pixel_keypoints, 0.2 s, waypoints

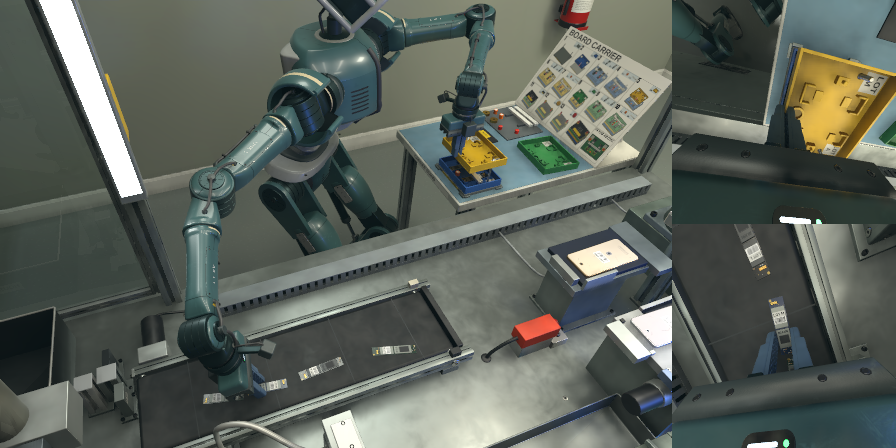R -152 316 943, 34 63 70, 21 68 -70, 19. L 346 -208 1385, 1 72 69, 94 -24 24, 2. Base. Camera 894, -1 -72 -69

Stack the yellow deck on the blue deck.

R392700500421728498423751502 L626338502620392501616393503 B500500500
